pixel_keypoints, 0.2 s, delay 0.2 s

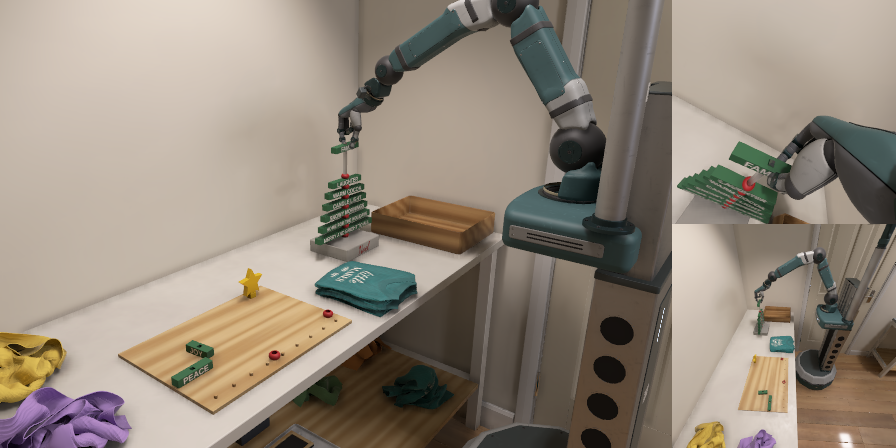R 34 -228 1567, -9 96 25, -66 -25 71, 8, tips 15 30 124, 16 61 125, 7 45 62. Base. Camera 1371, 0 -94 -33

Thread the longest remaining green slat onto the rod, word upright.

R515316501513382503509380499t500509498i502490497m500500500 B500500500
